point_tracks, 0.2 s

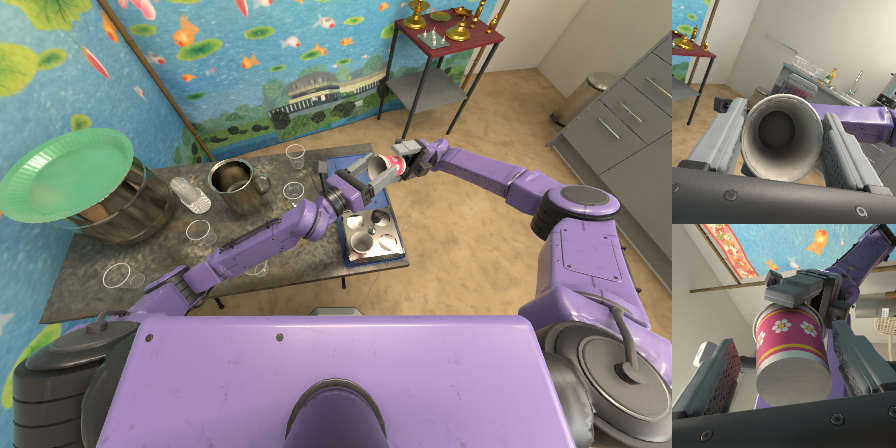R 127 -140 537, -80 28 -53, -30 58 76, 80. L 102 -133 517, 77 -61 19, 58 55 -60, 63. Base. Head 0 63. Camera 698, 0 -45 -89
0: (418.2, 158.1, 0.601)
1: (398.6, 147.1, 0.499)
2: (378.7, 179.8, 0.575)
10: (339.1, 195.7, 0.495)
11: (392.2, 172.7, 0.492)
12: (367.2, 158.5, 0.542)
base: (0.000, 0.000, 0.000)
head: (-0.003, 1.106)

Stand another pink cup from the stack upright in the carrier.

0: (422.0, 155.4, 0.609)
1: (398.6, 147.7, 0.516)
2: (382.4, 179.1, 0.596)
10: (328.0, 199.0, 0.478)
11: (382.6, 175.0, 0.476)
12: (357.8, 160.5, 0.526)
base: (0.000, 0.000, 0.001)
